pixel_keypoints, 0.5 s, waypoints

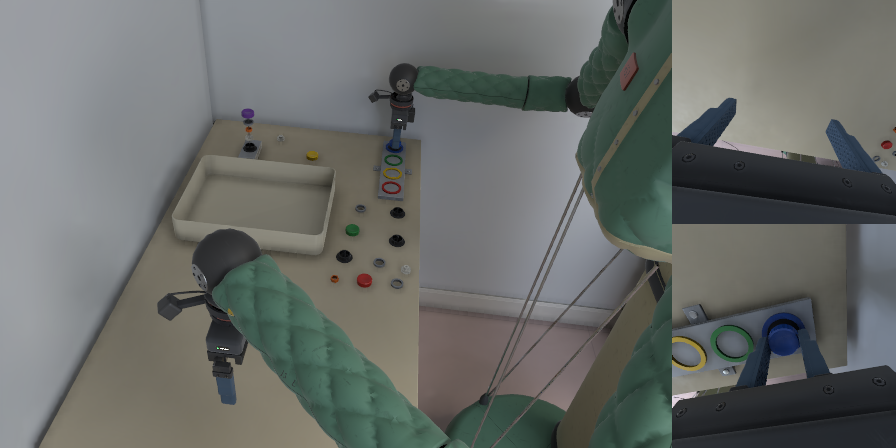R 186 -258 1783, -5 76 65, 12 -64 76, 35. L -146 207 862, -4 75 65, 12 -65 75, 110. Base. Camera 1803, 4 -75 -65

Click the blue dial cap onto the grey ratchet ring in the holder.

R563330504558387507559376501 L397627499 B500500500
